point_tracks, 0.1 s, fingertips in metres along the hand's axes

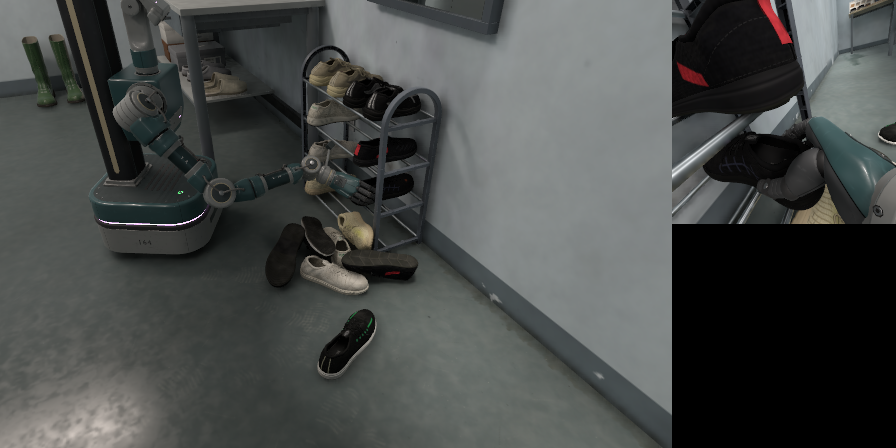R 113 -122 1620, 70 26 66, 58 33 -74, 67, tips 27 6 125, 22 90 128, 2 87 126, -17 84 124, -33 77 111. Base. Camera 1057, 2 -82 -57
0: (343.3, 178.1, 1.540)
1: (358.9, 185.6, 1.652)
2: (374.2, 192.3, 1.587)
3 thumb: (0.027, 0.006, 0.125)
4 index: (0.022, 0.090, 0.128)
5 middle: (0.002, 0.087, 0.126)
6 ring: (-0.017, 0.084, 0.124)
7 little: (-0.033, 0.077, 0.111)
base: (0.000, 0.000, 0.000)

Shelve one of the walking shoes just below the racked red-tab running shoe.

0: (344.2, 179.1, 1.545)
1: (360.3, 188.0, 1.652)
2: (373.1, 193.6, 1.598)
3 thumb: (0.017, 0.045, 0.119)
4 index: (0.023, 0.086, 0.128)
5 middle: (0.004, 0.072, 0.123)
6 ring: (-0.014, 0.069, 0.123)
7 little: (-0.027, 0.068, 0.111)
